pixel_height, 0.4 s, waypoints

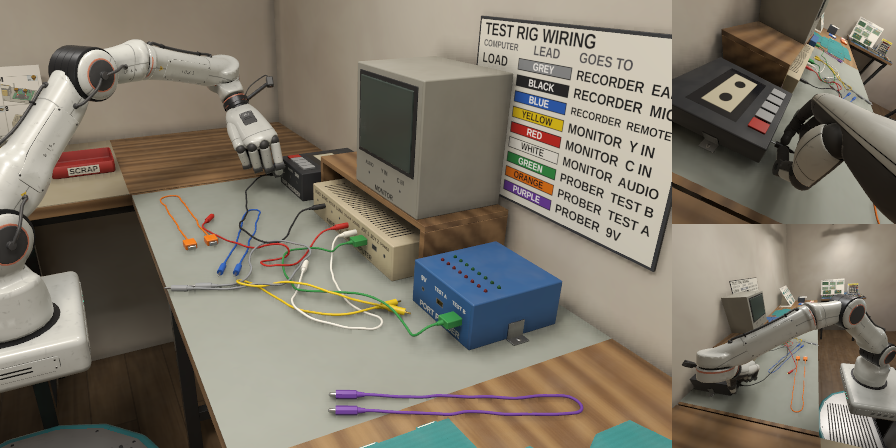R -162 487 1418, 20 97 12, 44 2 -90, 0, tips 25 52 154, 27 78 156, 9 64 89, -14 61 79, -31 60 72. Base. Camera 519, 0 40 92, 100 0 0

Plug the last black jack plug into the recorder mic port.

R275175033500500501500t503515493i502487492m500500500r500500500l501500500 B500500500
